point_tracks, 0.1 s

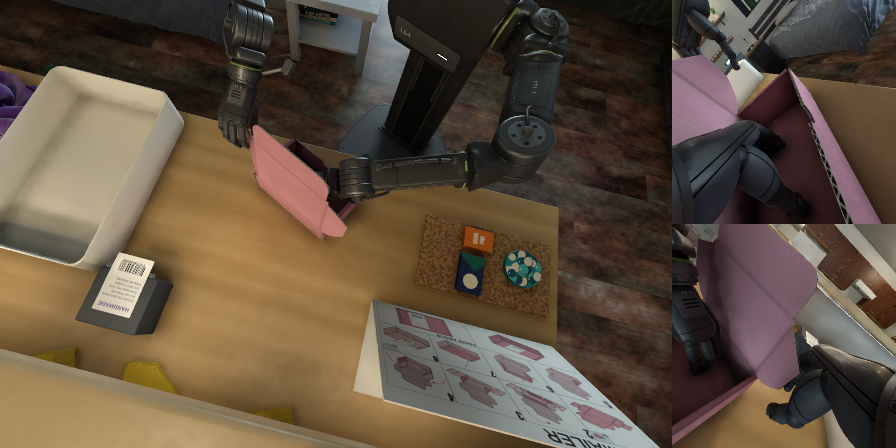R -190 -191 666, -6 45 89, -36 82 -44, 24, tips 13 21 105, 17 59 106, 3 57 105, -11 58 102, -23 59 92. L -59 -74 752, -10 36 93, 91 41 -7, 71, tips 11 0 106, 17 -81 106, 3 -85 105, -11 -85 103, -23 -83 88. Base. Camera 711, 6 -30 -95
0: (235.9, 90.5, 0.559)
1: (253.5, 129.5, 0.675)
2: (243.7, 143.6, 0.656)
3: (0.013, 0.021, 0.105)
4: (0.017, 0.059, 0.106)
5: (0.003, 0.057, 0.105)
6: (-0.011, 0.058, 0.102)
7: (-0.023, 0.059, 0.092)
10: (312.4, 167.6, 0.641)
11: (327.7, 200.8, 0.749)
12: (294.7, 185.8, 0.755)
13: (0.011, 0.000, 0.106)
14: (0.017, -0.081, 0.106)
15: (0.003, -0.085, 0.105)
16: (-0.011, -0.085, 0.103)
17: (-0.023, -0.083, 0.088)
base: (0.000, 0.000, 0.000)

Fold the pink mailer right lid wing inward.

0: (252.4, 92.8, 0.562)
1: (268.1, 131.6, 0.678)
2: (258.3, 145.1, 0.659)
3: (0.013, 0.022, 0.104)
4: (0.018, 0.057, 0.105)
7: (-0.024, 0.059, 0.092)
10: (312.5, 170.5, 0.652)
11: (328.3, 203.0, 0.759)
12: (295.2, 188.2, 0.766)
13: (0.012, 0.001, 0.106)
14: (0.017, -0.082, 0.106)
15: (0.004, -0.085, 0.106)
16: (-0.011, -0.085, 0.102)
17: (-0.023, -0.084, 0.087)
